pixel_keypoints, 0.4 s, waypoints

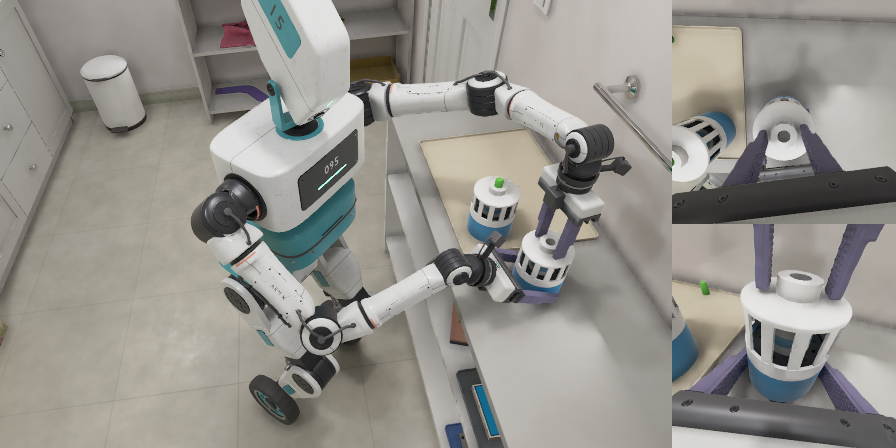R 461 124 1149, 86 14 49, 27 69 -67, 107. L 455 39 1060, 5 69 72, 29 68 -67, 56. Base. Camera 964, -5 -69 -72

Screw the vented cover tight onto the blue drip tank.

R662572500685551498713609503 L728465500730537509695515491
